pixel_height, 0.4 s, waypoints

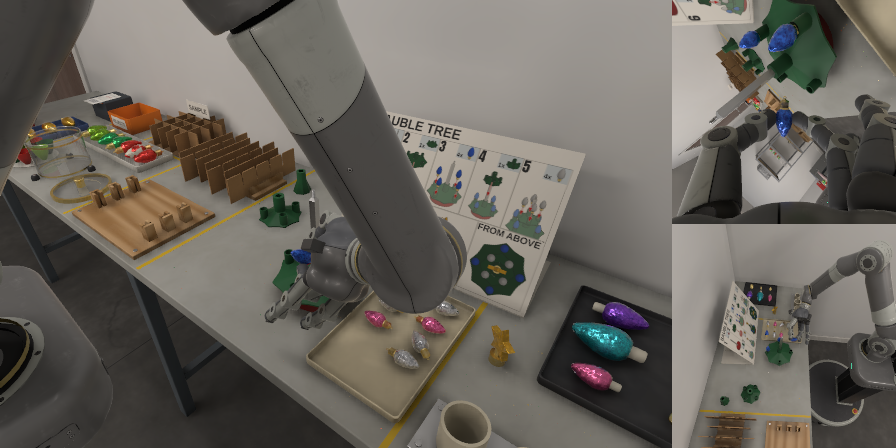R -51 421 528, -46 54 71, -28 67 -69, 20, tips 0 -22 176, 30 100 173, 0 21 178, -30 103 173. Base. Camera 571, -1 56 83, 100 2 0

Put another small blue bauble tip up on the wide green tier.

R298260133483533561486t500506498i500500500m500492498r500500500 B500500500
